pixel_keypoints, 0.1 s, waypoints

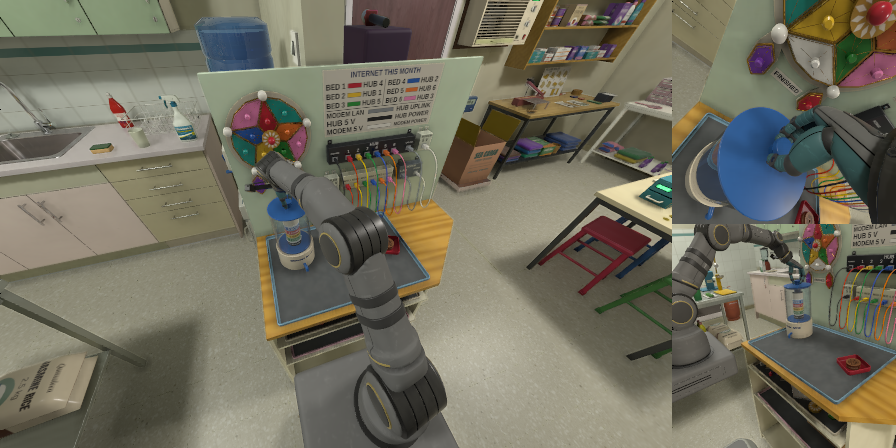R -167 -70 752, 1 74 67, -2 -67 74, 18, tips 13 24 104, 18 54 105, 4 56 105. Base. Head -18 44. Camera 766, 0 -72 -69

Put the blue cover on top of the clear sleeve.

R443420499449471507451465493t501504499i500497499m500498500 B500500500 E501500
